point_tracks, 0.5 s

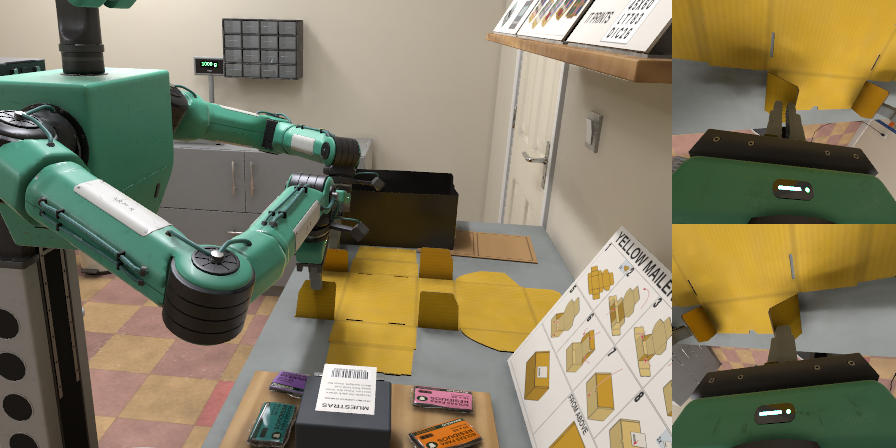R -39 114 1188, 3 81 59, -14 59 -80, 0. L -3 44 1395, -7 100 3, -15 2 -99, 7. Base. Camera 565, 2 -95 -32
0: (312.0, 232.5, 1.117)
1: (316.2, 278.0, 1.196)
2: (314.5, 284.7, 1.180)
10: (337.1, 190.0, 1.391)
11: (332.6, 242.3, 1.382)
12: (334.3, 241.7, 1.408)
base: (0.000, 0.000, 0.000)

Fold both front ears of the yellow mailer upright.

0: (317.1, 226.2, 1.149)
1: (326.1, 270.6, 1.227)
2: (324.8, 277.2, 1.211)
10: (359.8, 177.4, 1.367)
11: (352.2, 230.7, 1.364)
12: (359.5, 229.3, 1.398)
